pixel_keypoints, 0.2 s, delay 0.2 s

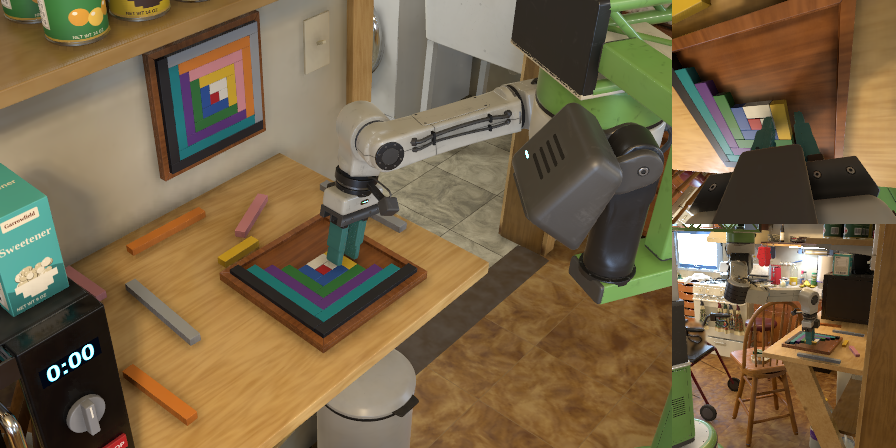R 12 48 1430, -15 87 46, 68 -25 69, 30. Base. Camera 1921, 0 -80 -60

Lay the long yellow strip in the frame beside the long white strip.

R517443498496544498516532498 B500500500
